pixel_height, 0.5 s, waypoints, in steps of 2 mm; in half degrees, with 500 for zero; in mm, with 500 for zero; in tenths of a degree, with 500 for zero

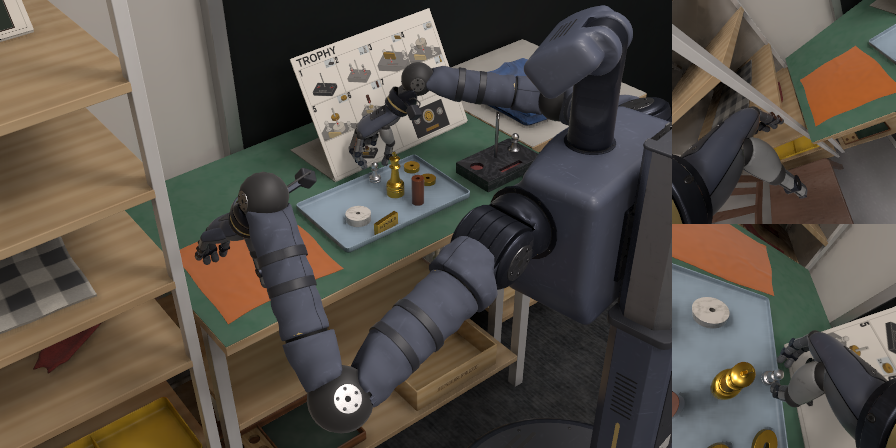R 21 1082 1721, 0 100 0, -100 0 -3, 32, tips 15 23 124, 24 70 125, 6 70 125, -10 40 66, -21 39 59. L -213 909 1139, 0 100 0, 71 0 -70, 96, tips 15 12 123, 21 -106 124, 4 -106 125, -13 -107 122, -28 -104 102. Base. Camera 1918, -4 59 81, 100 6 0

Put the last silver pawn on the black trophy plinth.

R373164413500500500495t500504500i500496500m500496500r500500500l500500500 B500500500
